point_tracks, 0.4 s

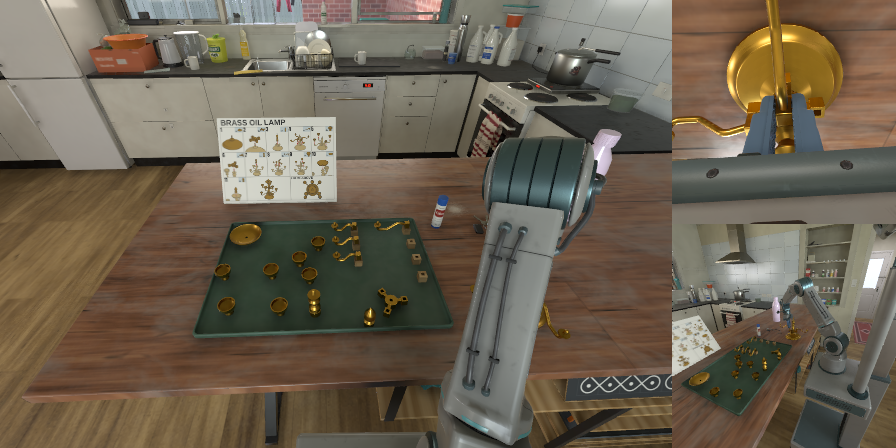R 455 105 723, 3 87 49, 99 -8 9, 13. Base. Camera 1542, 0 -76 -65
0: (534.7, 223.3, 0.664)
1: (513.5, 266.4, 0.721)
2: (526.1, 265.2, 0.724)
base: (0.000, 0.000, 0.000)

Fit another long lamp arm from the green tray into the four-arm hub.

0: (533.3, 226.4, 0.669)
1: (514.6, 268.5, 0.728)
2: (522.2, 267.7, 0.729)
